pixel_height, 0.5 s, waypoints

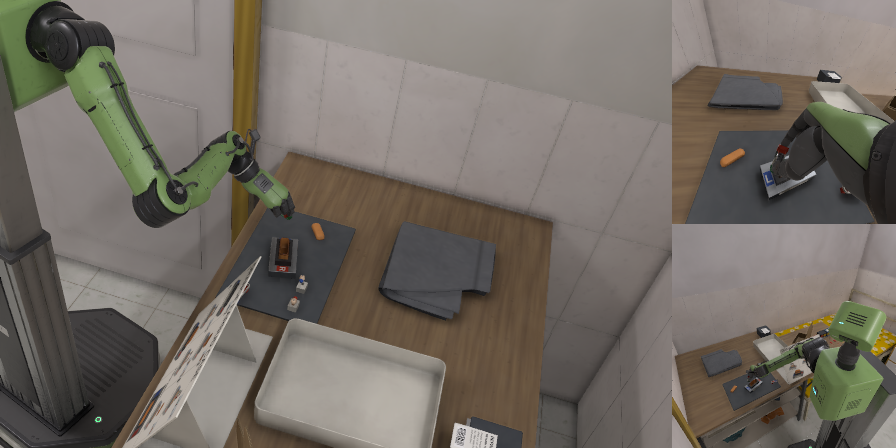R -7 1156 1313, 27 92 30, 76 -1 -65, 14, tips 14 27 125, 15 69 126, 6 44 66, -10 42 59. Camera 1312, 7 67 74, 99 -11 0

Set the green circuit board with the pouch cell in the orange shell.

R283222128498561510486t500506499i501494499r500500500
